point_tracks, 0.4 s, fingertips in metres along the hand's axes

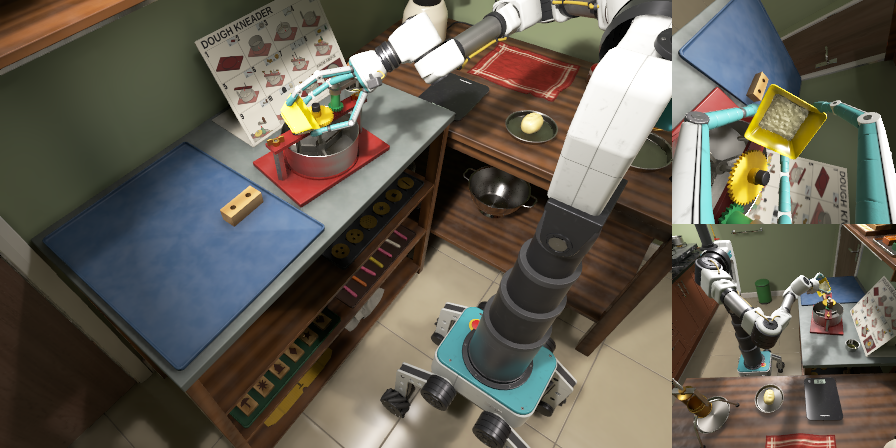R -73 -245 1013, -83 50 24, -53 -85 -7, 88, tips 0 -46 199, 45 28 199, -44 27 199. Base. Camera 1677, -5 -63 -78
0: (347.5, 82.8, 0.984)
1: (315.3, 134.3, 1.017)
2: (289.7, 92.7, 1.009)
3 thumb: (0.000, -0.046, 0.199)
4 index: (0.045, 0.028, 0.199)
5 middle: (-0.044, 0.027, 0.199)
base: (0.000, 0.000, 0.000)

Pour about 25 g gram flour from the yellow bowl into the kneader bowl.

0: (357.9, 88.8, 1.003)
1: (315.8, 129.3, 1.014)
2: (299.9, 89.9, 1.005)
3 thumb: (0.000, -0.041, 0.198)
4 index: (0.028, 0.023, 0.197)
5 middle: (-0.027, 0.022, 0.197)
